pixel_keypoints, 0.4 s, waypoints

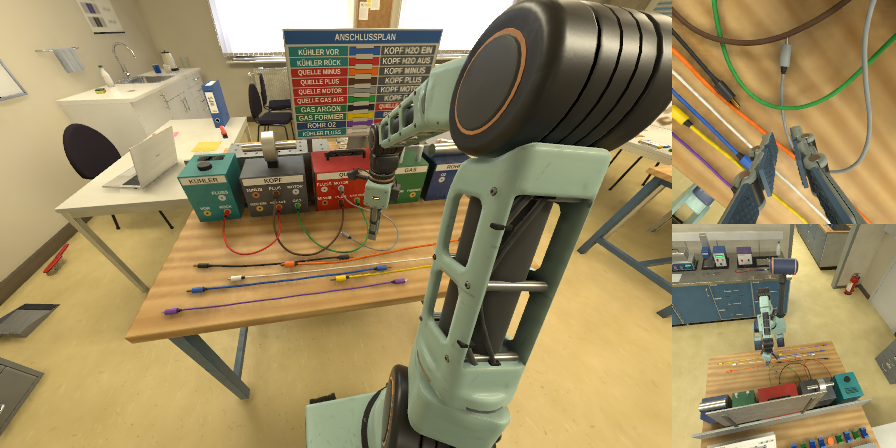R 114 21 681, 1 75 66, 33 -63 70, 20. Base. Head -9 41. Camera 547, 0 -75 -66

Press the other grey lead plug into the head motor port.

R541464511535516514538506504 B500500500 E501500
